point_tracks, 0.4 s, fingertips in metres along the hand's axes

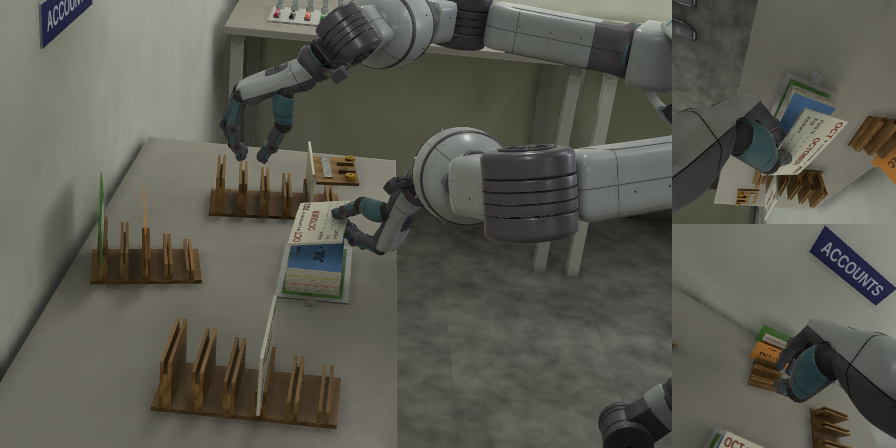R -140 -125 1787, -21 89 41, -98 -21 -4, 15, tips 22 40 153, 33 75 154, 9 76 155. L 9 -6 1901, -78 -12 62, -14 -92 -36, 0, tips 21 -47 153, 30 -65 155, 5 -67 154. Base. Camera 907, 8 -90 -42
0: (264.6, 81.9, 1.738)
1: (261.9, 151.2, 1.788)
2: (241.5, 146.7, 1.787)
3 thumb: (0.022, 0.040, 0.153)
4 index: (0.033, 0.075, 0.154)
5 middle: (0.009, 0.076, 0.155)
10: (394.7, 227.8, 1.827)
11: (339.4, 214.3, 1.897)
12: (341.0, 224.6, 1.904)
13 thumb: (0.021, -0.047, 0.153)
14 index: (0.030, -0.065, 0.155)
15 middle: (0.005, -0.067, 0.154)
base: (0.000, 0.000, 0.000)

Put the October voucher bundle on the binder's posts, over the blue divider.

0: (264.6, 82.0, 1.738)
1: (261.8, 151.2, 1.788)
2: (241.6, 146.8, 1.787)
10: (394.2, 231.4, 1.838)
11: (337.8, 221.2, 1.906)
12: (339.9, 231.4, 1.913)
13 thumb: (0.028, -0.083, 0.136)
14 index: (0.028, -0.040, 0.142)
15 middle: (0.006, -0.056, 0.149)
